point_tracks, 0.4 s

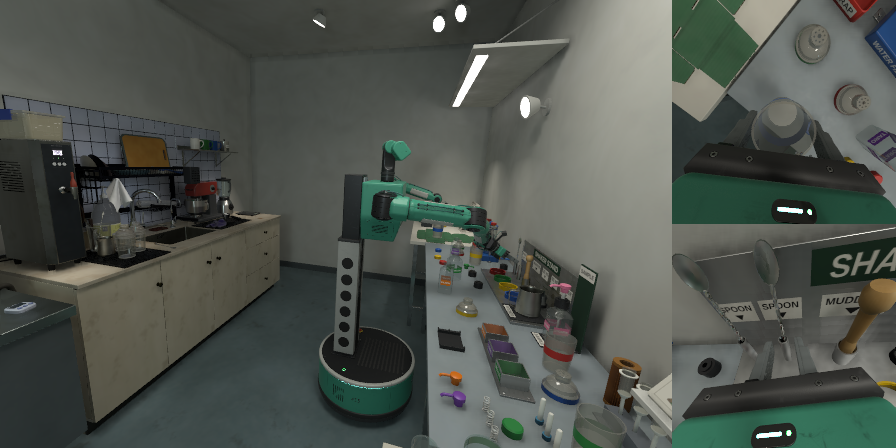R 974 197 1628, 84 54 0, -12 19 -97, 30. L 773 12 2245, 16 95 26, 28 21 -94, 77. Base. Camera 605, 4 -98 -20
0: (494.9, 247.1, 1.628)
1: (511.2, 257.6, 1.653)
2: (515.5, 260.4, 1.604)
10: (436.6, 209.2, 2.214)
11: (441.6, 226.0, 2.199)
12: (433.8, 223.2, 2.290)
base: (0.000, 0.000, 0.000)

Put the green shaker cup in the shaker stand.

0: (484.2, 238.0, 1.608)
1: (499.3, 248.9, 1.648)
2: (504.8, 254.5, 1.563)
10: (441.5, 199.6, 2.151)
11: (446.0, 216.7, 2.139)
12: (439.4, 214.5, 2.223)
base: (0.000, 0.000, 0.001)
